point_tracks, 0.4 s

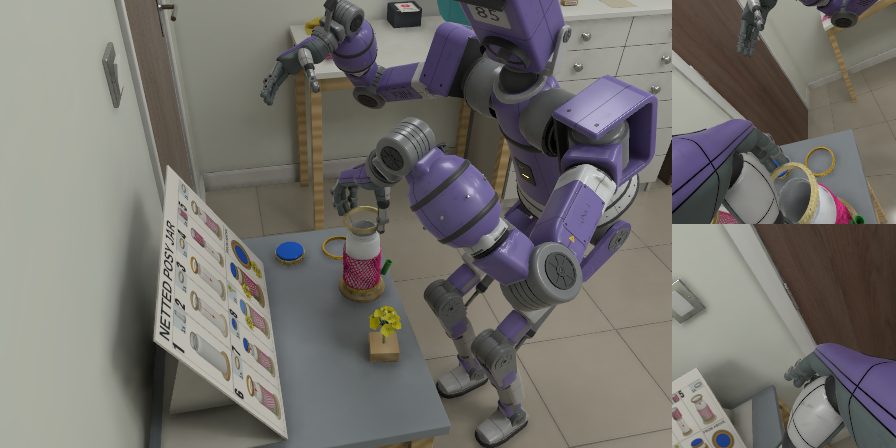R -99 -287 1249, -7 92 -37, -95 5 32, 96, tips 15 -12 123, 21 106 124, 4 106 125, -13 107 122. L 54 -16 1061, 1 80 60, 61 47 -63, 69, tips 15 -5 124, 21 -88 125, 4 -89 125, -12 -84 122. Camera 1588, 0 -80 -60
0: (294.7, 45.0, 1.293)
1: (314.3, 86.6, 1.230)
2: (264.8, 93.3, 1.267)
3: (0.015, -0.012, 0.123)
4: (0.021, 0.106, 0.124)
5: (0.004, 0.106, 0.125)
6: (-0.013, 0.107, 0.122)
10: (366.0, 157.5, 0.988)
11: (380.3, 225.7, 1.033)
12: (349.0, 203.1, 1.089)
13: (0.015, -0.005, 0.124)
14: (0.021, -0.088, 0.125)
15: (0.004, -0.089, 0.125)
16: (-0.012, -0.084, 0.122)

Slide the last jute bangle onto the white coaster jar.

10: (365.6, 173.5, 1.007)
11: (379.0, 239.4, 1.053)
12: (349.1, 217.0, 1.107)
13: (0.015, -0.006, 0.124)
14: (0.020, -0.087, 0.125)
